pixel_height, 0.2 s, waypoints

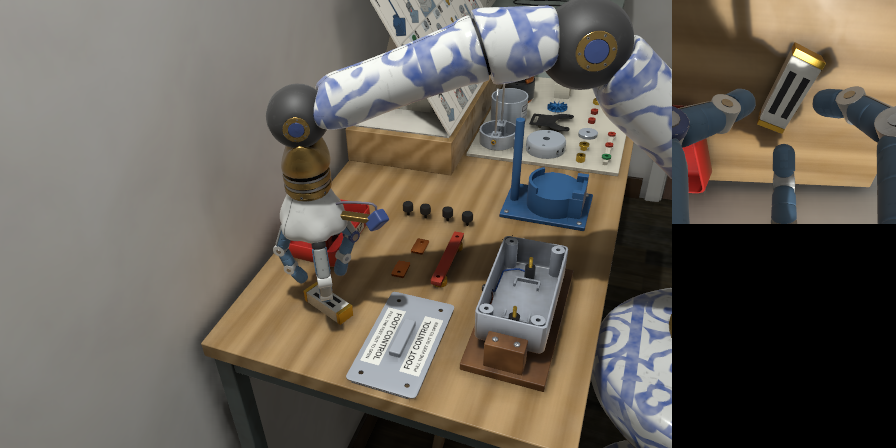R -78 584 679, 0 100 0, -78 0 -63, 46, tips 0 -31 146, 27 16 146, -27 16 146. Base. Camera 638, -6 59 81, 100 10 0

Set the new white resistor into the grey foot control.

R321281053500493500501i500500500m500500500 B500500500
